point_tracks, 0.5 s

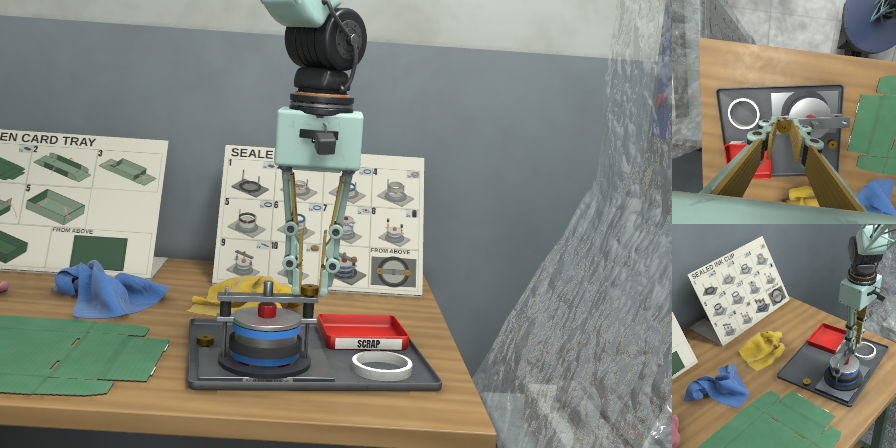R -37 77 1249, -7 98 19, -100 -7 0, 25. Camera 451, 7 -98 -18
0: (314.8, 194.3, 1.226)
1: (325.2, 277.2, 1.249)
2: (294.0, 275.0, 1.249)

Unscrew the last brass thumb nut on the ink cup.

0: (314.9, 194.2, 1.228)
1: (318.4, 274.3, 1.263)
2: (300.5, 277.5, 1.237)
